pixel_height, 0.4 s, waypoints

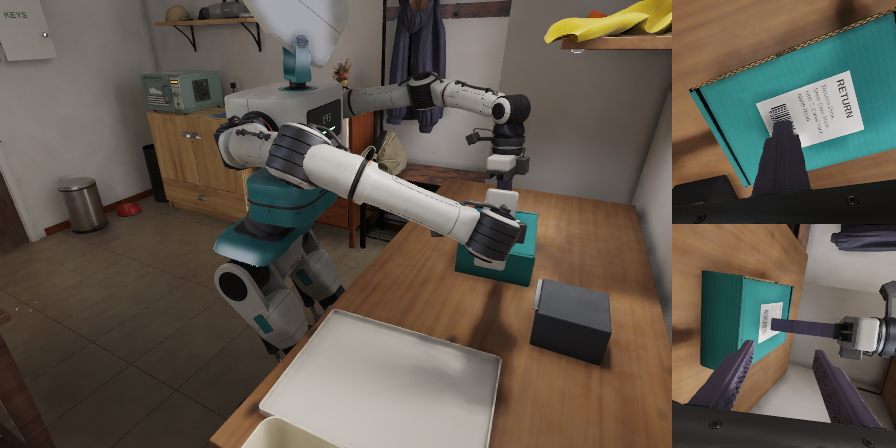R 319 352 708, 42 34 84, 15 -94 31, 70. L 382 418 839, 4 99 -12, 62 7 78, 0. Base. Camera 519, -1 44 90, 100 2 0

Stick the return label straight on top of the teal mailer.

R499222167500500500500 L499230083500500500500
